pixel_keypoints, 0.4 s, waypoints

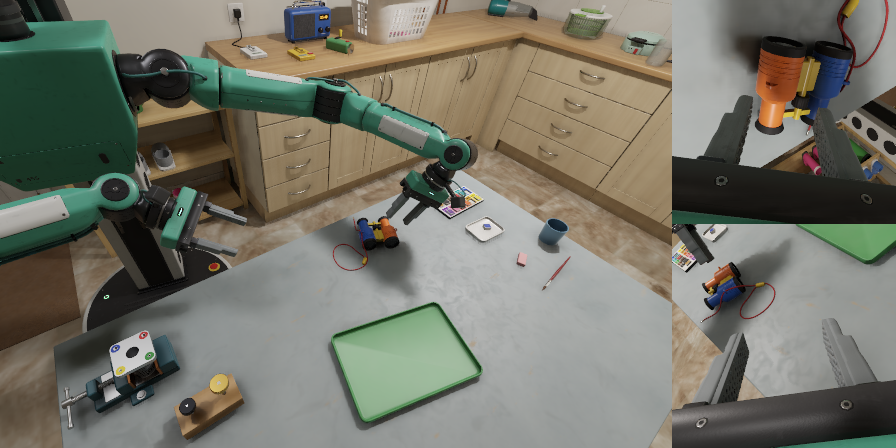R -199 23 643, 87 33 37, -11 85 -51, 60. L 165 -20 844, -54 66 53, -83 -29 -48, 49. Camera 637, 5 -72 -69

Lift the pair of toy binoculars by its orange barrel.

R336485500 L587461517546503517565514516
